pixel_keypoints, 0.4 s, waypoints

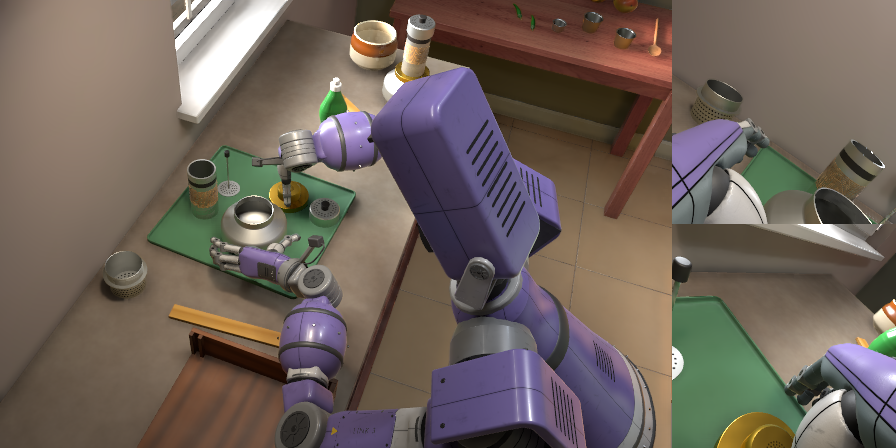R -112 -95 1561, -8 66 75, -6 -75 66, 96, tips 15 -12 123, 21 106 124, 4 106 125, -13 107 122. L -167 27 1406, -18 -44 88, 98 -7 17, 96, tips 15 36 107, 21 -130 107, 4 -130 108, -13 -131 104. Base. Camera 1166, 8 -66 -75

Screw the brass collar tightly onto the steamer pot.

R452383504451468504450415504t500500500i500500500r500500500 L422562500446515499390521500t500500500i500500500m500500500 B500500500
